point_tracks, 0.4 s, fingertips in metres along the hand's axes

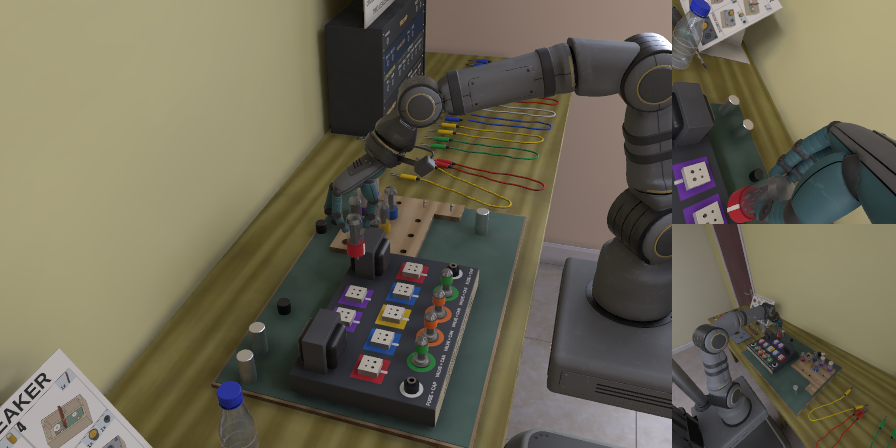R 28 -2 1034, 6 83 56, -99 11 -7, 20, tips 13 21 105, 18 54 106, 3 55 105. Base. Camera 781, -5 -83 -55
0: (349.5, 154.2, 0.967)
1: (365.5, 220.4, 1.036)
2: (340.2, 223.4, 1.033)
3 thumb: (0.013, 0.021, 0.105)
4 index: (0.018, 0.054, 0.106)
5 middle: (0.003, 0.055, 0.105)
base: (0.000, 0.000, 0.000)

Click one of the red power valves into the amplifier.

0: (359.7, 210.1, 0.879)
1: (370.8, 278.8, 0.948)
2: (354.0, 282.4, 0.943)
3 thumb: (0.014, 0.033, 0.102)
4 index: (0.017, 0.045, 0.103)
5 middle: (0.004, 0.051, 0.104)
